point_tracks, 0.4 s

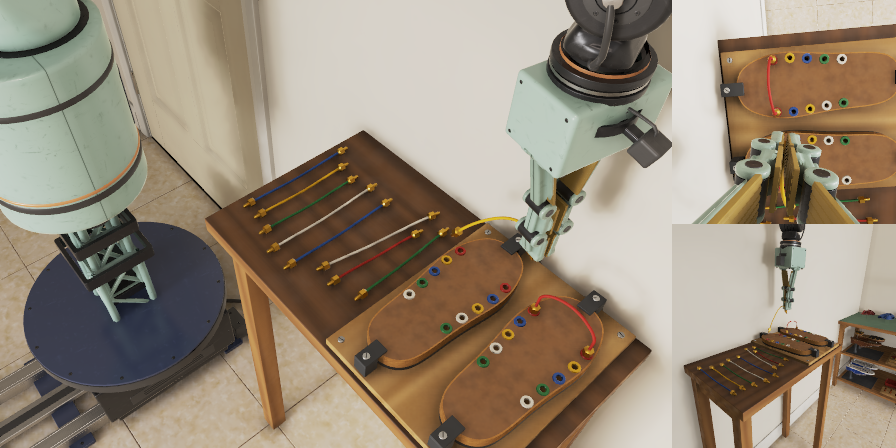R 244 17 749, 3 64 76, -89 37 -27, 2. Base. Camera 760, 0 -66 -75
0: (563.5, 165.8, 0.658)
1: (546.3, 233.8, 0.753)
2: (531.4, 240.8, 0.746)
base: (0.000, 0.000, 0.000)

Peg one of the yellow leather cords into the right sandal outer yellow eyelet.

0: (607.0, 242.1, 0.646)
1: (568.8, 285.3, 0.753)
2: (554.9, 291.1, 0.748)
